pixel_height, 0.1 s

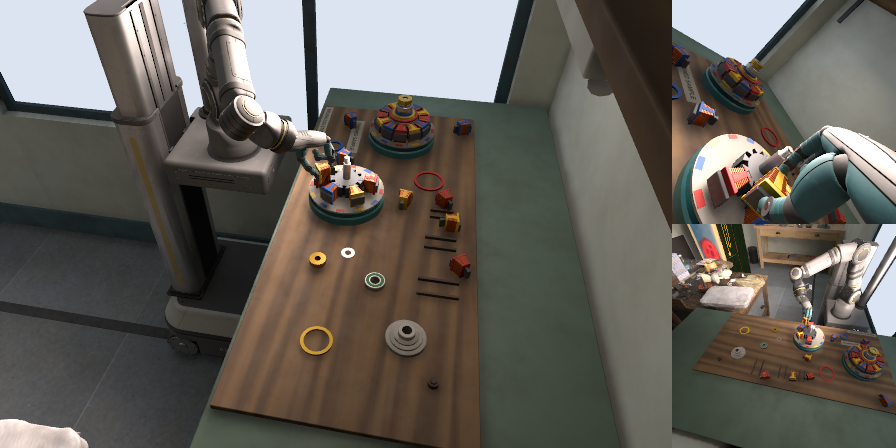R -31 640 837, 25 97 8, 91 -26 32, 17, tips 13 19 104, 12 58 105, 5 38 52. Base. Camera 765, 0 69 72, 100 0 0

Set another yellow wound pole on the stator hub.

R321165125501499501485t501516496i502483496m500500500 B500500500
